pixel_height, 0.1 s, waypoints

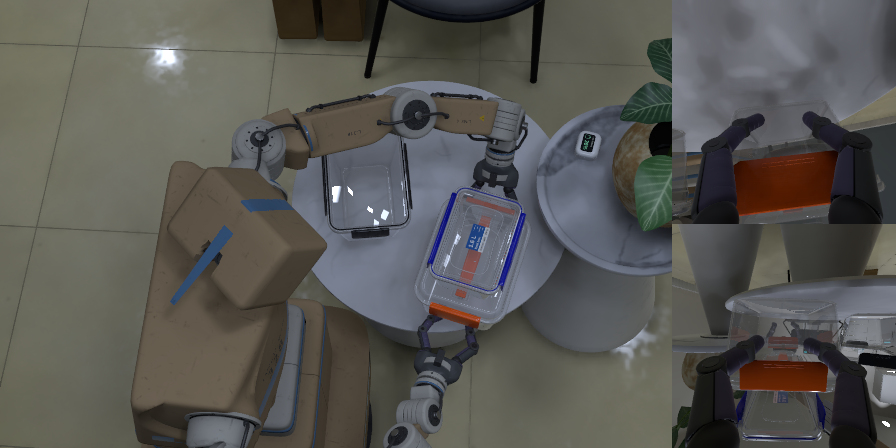R 119 1884 638, 33 34 88, -94 0 35, 46, tips 0 -32 146, 0 31 146. L 204 1904 870, -12 82 -56, 94 -8 -33, 44, tips 0 30 145, 0 -31 146. Camera 1945, -6 91 42, 100 6 0

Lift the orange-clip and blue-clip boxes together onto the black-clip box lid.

R452319065500500499498t500502499i500499500 L486223044499500500482t500493499i500511498
